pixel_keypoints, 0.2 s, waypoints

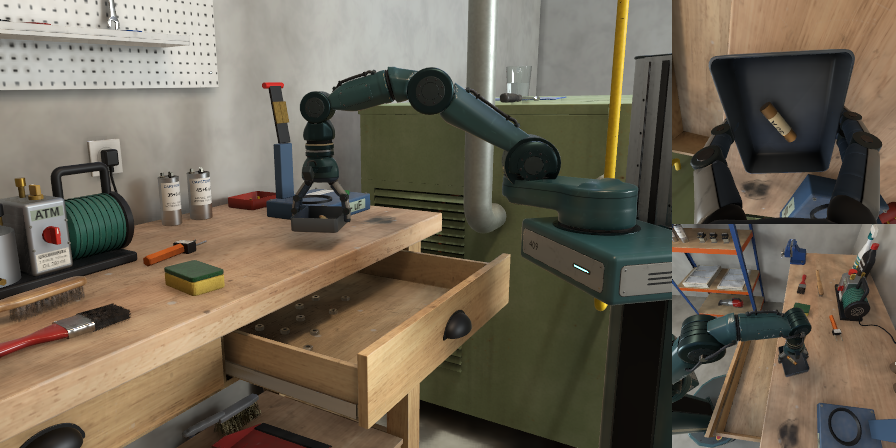R -30 -18 1247, 3 97 22, -97 -3 24, 95, tips 0 -55 123, 10 55 124, -10 55 124. Camera 1203, -2 -97 -22

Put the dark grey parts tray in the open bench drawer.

R485405455510494454464491458t500515502i500489502m500489502
